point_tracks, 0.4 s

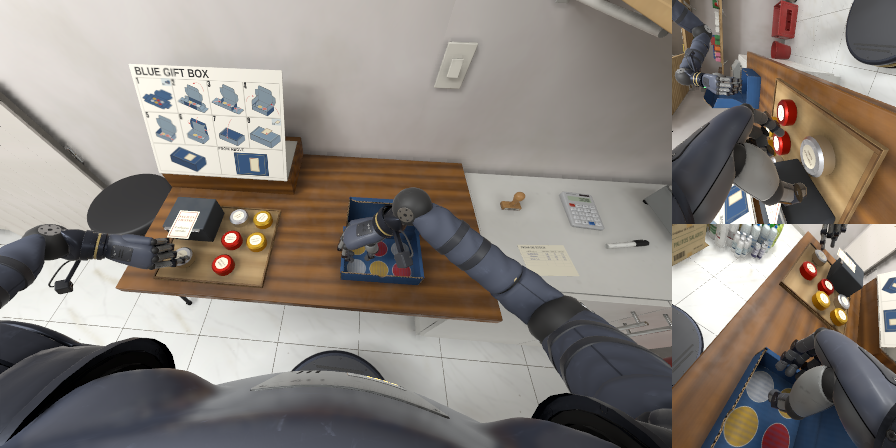R 60 85 654, 10 55 83, -99 -1 12, 26, tips 15 27 125, 21 68 126, 4 68 125, -13 68 122, -28 70 109. L -439 76 679, 26 -6 97, -91 -35 22, 46, tips 15 -5 124, 15 -89 125, 6 -43 74, -10 -40 66, -21 -39 60. Base. Head 7 57. Camera 1546, 0 -54 -84
0: (357.1, 231.9, 0.554)
1: (367.3, 256.1, 0.651)
2: (349.4, 255.7, 0.657)
3: (0.015, 0.027, 0.125)
4: (0.021, 0.068, 0.126)
5: (0.004, 0.068, 0.125)
6: (-0.013, 0.068, 0.122)
7: (-0.028, 0.070, 0.109)
10: (123.6, 260.3, 0.563)
11: (161.7, 246.9, 0.686)
12: (180.7, 256.1, 0.672)
13: (0.015, -0.005, 0.124)
14: (0.015, -0.089, 0.125)
15: (0.006, -0.043, 0.074)
16: (-0.010, -0.040, 0.066)
17: (-0.021, -0.039, 0.060)
base: (0.000, 0.000, 0.000)
head: (0.115, 0.997)

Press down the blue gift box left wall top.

0: (346.9, 232.9, 0.565)
1: (358.9, 256.3, 0.662)
2: (341.3, 256.2, 0.668)
4: (0.021, 0.067, 0.126)
7: (-0.028, 0.069, 0.109)
10: (123.6, 260.3, 0.563)
11: (161.8, 246.9, 0.686)
12: (180.8, 256.1, 0.671)
15: (0.006, -0.043, 0.075)
17: (-0.021, -0.039, 0.059)
head: (0.113, 0.995)
